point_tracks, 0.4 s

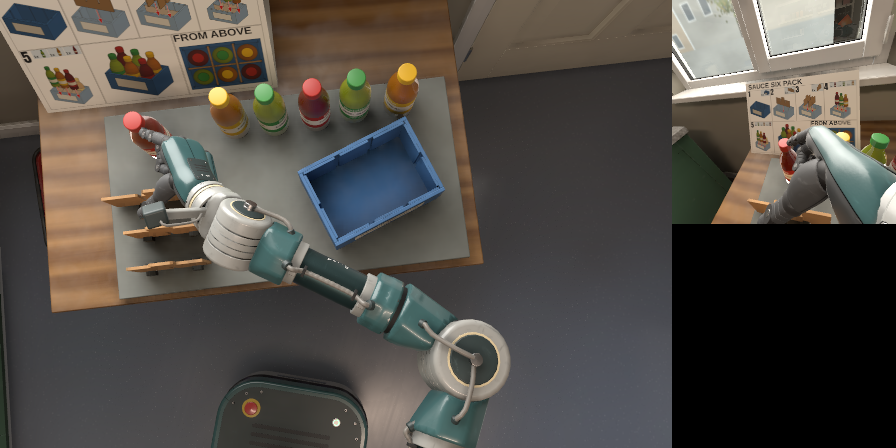R -276 -75 942, -73 8 68, -2 -99 11, 72, tips 15 -12 123, 15 105 124, 6 44 74, -10 40 66, -22 39 59. Base. Camera 1155, 0 -11 -99
0: (192.3, 158.4, 0.861)
1: (143.6, 202.3, 0.937)
2: (144.6, 139.9, 0.947)
3: (0.015, -0.012, 0.123)
4: (0.015, 0.105, 0.124)
5: (0.006, 0.044, 0.074)
6: (-0.010, 0.040, 0.066)
7: (-0.022, 0.039, 0.059)
base: (0.000, 0.000, 0.000)

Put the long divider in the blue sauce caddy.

0: (201.0, 168.2, 0.920)
1: (155.1, 200.9, 0.998)
2: (155.7, 157.9, 1.005)
3: (0.015, 0.005, 0.124)
4: (0.015, 0.087, 0.125)
5: (0.006, 0.043, 0.075)
